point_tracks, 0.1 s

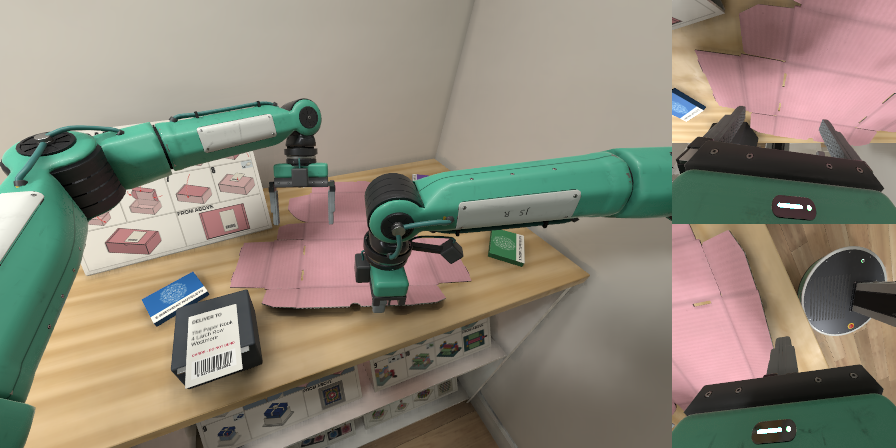R 75 143 487, 1 79 62, 3 62 -79, 0. L -72 -12 613, 1 96 27, 100 -2 1, 110. Base. Camera 487, 0 -77 -64
0: (384.8, 254.9, 0.413)
1: (376.7, 298.8, 0.495)
2: (378.4, 308.3, 0.479)
10: (300.4, 162.7, 0.581)
11: (332.0, 217.3, 0.614)
12: (273.6, 218.2, 0.613)
base: (0.000, 0.000, 0.000)

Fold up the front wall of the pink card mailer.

0: (388.9, 276.4, 0.393)
1: (378.0, 307.5, 0.488)
2: (379.6, 318.6, 0.475)
10: (322.1, 167.6, 0.606)
11: (352.1, 220.1, 0.633)
12: (295.5, 221.6, 0.631)
